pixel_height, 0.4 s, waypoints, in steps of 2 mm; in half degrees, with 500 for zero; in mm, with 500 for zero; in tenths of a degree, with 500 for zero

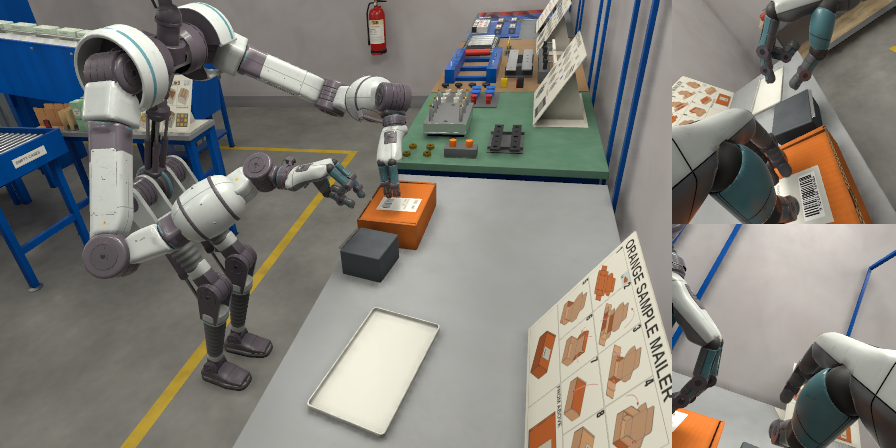R -18 584 1111, 72 67 -20, 57 -72 -39, 11, tips 22 36 153, 23 81 155, 9 54 93. L 91 636 1245, 7 100 -3, 16 2 99, 25, tips 22 -35 153, 30 -81 154, 6 -81 154. Base. Camera 1565, -5 51 86, 99 10 0

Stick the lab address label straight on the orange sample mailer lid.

R352196490500500500501t500500500i500500500m500500500 L383196449500500500499t499500500i500500500m500500499
